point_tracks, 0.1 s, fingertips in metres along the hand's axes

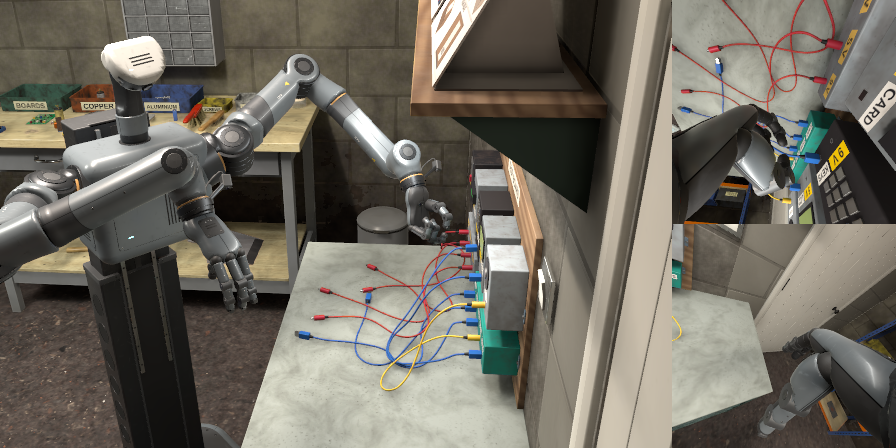R -192 111 1266, 3 89 45, 63 33 -70, 96, tips 17 -13 122, 29 106 123, 6 107 125, -18 107 121. L 266 22 1682, 61 52 -60, 30 -85 -43, 3, tips 18 -33 106, 25 -61 107, 6 -43 74, -13 -40 66. Base. Camera 1002, -3 -89 -45
0: (221.7, 225.3, 1.212)
1: (212.0, 272.5, 1.307)
2: (245.7, 297.8, 1.225)
3 thumb: (0.017, -0.013, 0.122)
4 index: (0.029, 0.106, 0.123)
5 middle: (0.006, 0.107, 0.125)
6 ring: (-0.018, 0.107, 0.121)
10: (412.2, 207.0, 1.754)
11: (447.7, 228.1, 1.677)
12: (444.2, 236.2, 1.687)
13 thumb: (0.018, -0.033, 0.106)
14 index: (0.025, -0.061, 0.107)
15 middle: (0.006, -0.043, 0.074)
16 ring: (-0.013, -0.040, 0.066)
base: (0.000, 0.000, 0.000)

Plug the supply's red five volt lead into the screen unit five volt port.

0: (222.2, 225.8, 1.212)
1: (212.5, 272.9, 1.306)
2: (246.2, 298.2, 1.225)
10: (403.1, 196.5, 1.738)
11: (438.2, 225.6, 1.680)
12: (431.4, 234.4, 1.695)
13 thumb: (0.018, -0.028, 0.108)
14 index: (0.025, -0.064, 0.109)
15 middle: (0.006, -0.044, 0.075)
16 ring: (-0.013, -0.040, 0.067)
